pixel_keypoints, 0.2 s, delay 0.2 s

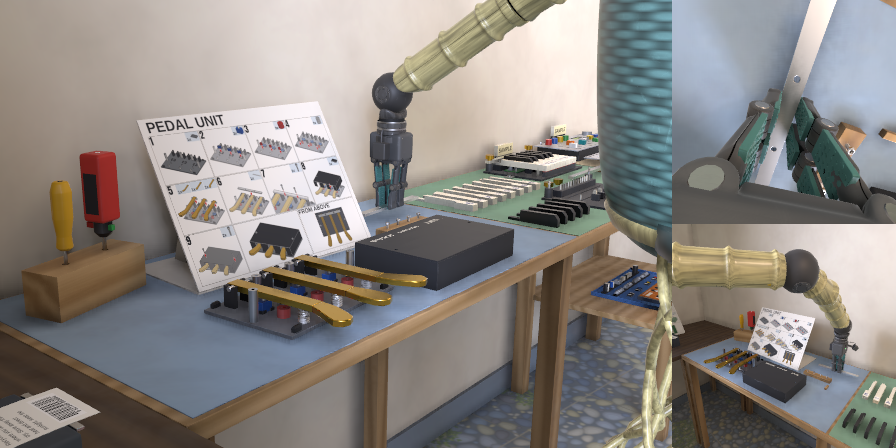R 118 -55 1740, -1 97 25, 79 16 -59, 17. Camera 432, 0 -97 -26

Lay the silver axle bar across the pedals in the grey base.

R567358454559441454572445456
